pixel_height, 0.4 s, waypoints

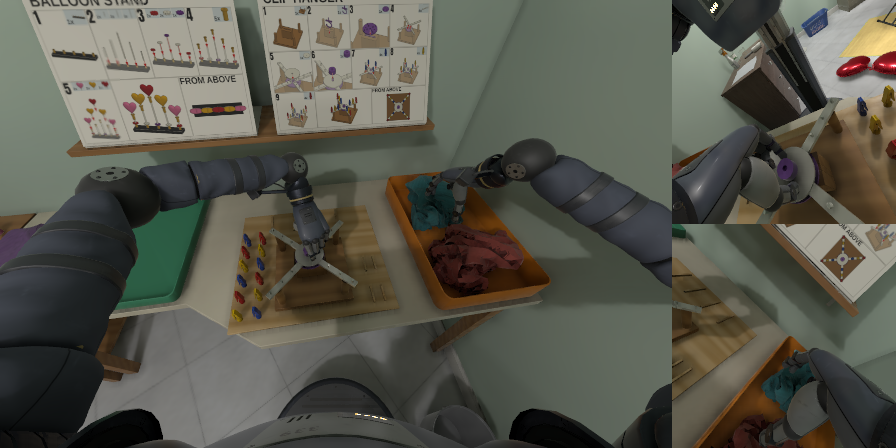R 286 417 435, -1 100 0, -32 0 95, 92, tips 15 -7 124, 24 101 125, 6 100 125, -10 40 66, -21 40 60. L -75 511 351, -1 100 -1, -43 0 90, 22, tips 15 -21 124, 15 -73 126, 6 -43 74, -10 -39 65, -21 -39 59. Base. Head 0 49. Camera 638, 0 75 66, 100 0 0

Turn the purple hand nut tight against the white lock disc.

R442203220500500500501t500500500m500500500l500500500 L307249127500398500499t500500500i500500499m500500501r500499501l500500501 B500500500
